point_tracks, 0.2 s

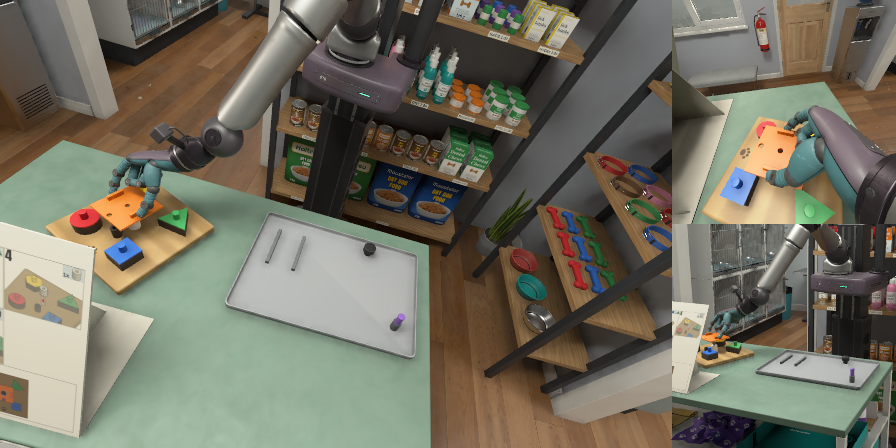R -415 -48 671, -52 85 13, -81 -53 25, 48, tips 15 4 124, 15 89 125, 6 45 62, -10 43 56, -22 42 51. Base. Camera 633, 21 -66 -72
0: (153.8, 145.9, 0.655)
1: (138.1, 207.5, 0.662)
2: (115.9, 190.0, 0.679)
3: (0.015, 0.004, 0.124)
4: (0.015, 0.089, 0.125)
5: (0.006, 0.045, 0.062)
6: (-0.010, 0.043, 0.056)
7: (-0.022, 0.042, 0.051)
base: (0.000, 0.000, 0.000)

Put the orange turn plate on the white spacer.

0: (155.0, 148.2, 0.658)
1: (136.6, 207.4, 0.668)
2: (119.7, 193.7, 0.681)
3: (0.015, 0.020, 0.124)
4: (0.016, 0.073, 0.125)
6: (-0.010, 0.044, 0.055)
7: (-0.021, 0.041, 0.051)
